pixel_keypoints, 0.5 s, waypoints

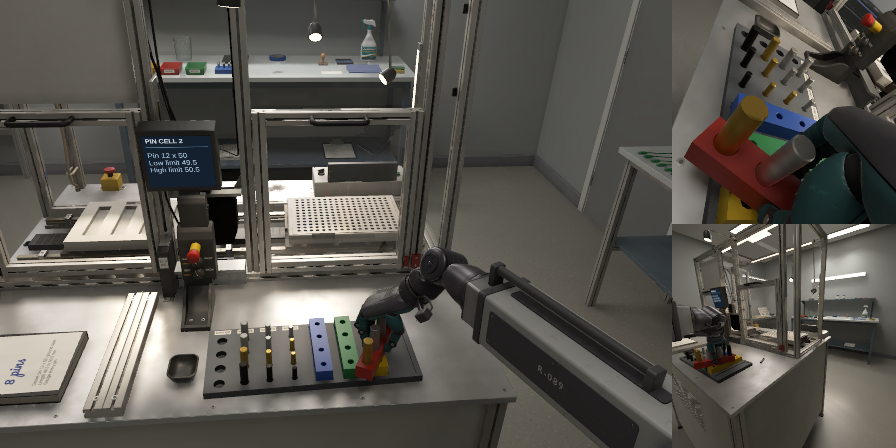R 84 243 1108, -3 88 47, -94 -18 29, 28, tips 16 26 122, 21 70 123, 4 69 123, -12 69 119, -27 73 108. Base. Camera 1718, 2 -87 -49

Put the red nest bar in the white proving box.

R544601498547676500531671496t500525490i500485497m500490497r500496500l500501500 B500500500
